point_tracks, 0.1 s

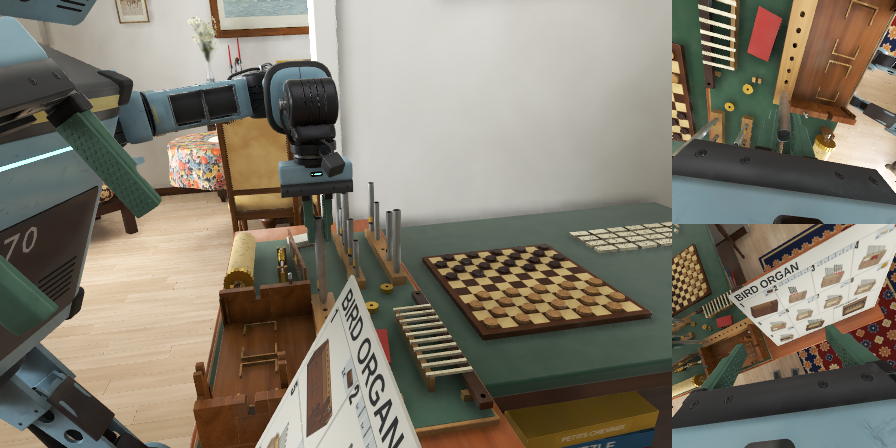R -139 8 246, 54 76 36, -4 46 -89, 110. L -28 16 710, 5 93 35, -99 9 -11, 16. Base. Camera 453, -5 -93 -36
0: (-100.0, 46.5, 0.203)
1: (140.8, 192.8, 0.304)
2: (9.9, 310.1, 0.189)
10: (313.5, 160.9, 0.668)
11: (307.3, 233.8, 0.708)
12: (329.0, 231.8, 0.712)
base: (0.000, 0.000, 0.000)

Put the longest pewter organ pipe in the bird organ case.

0: (-100.2, 46.5, 0.203)
1: (140.8, 192.8, 0.304)
2: (9.7, 310.2, 0.189)
10: (313.7, 163.5, 0.669)
11: (312.3, 235.8, 0.711)
12: (324.5, 234.6, 0.713)
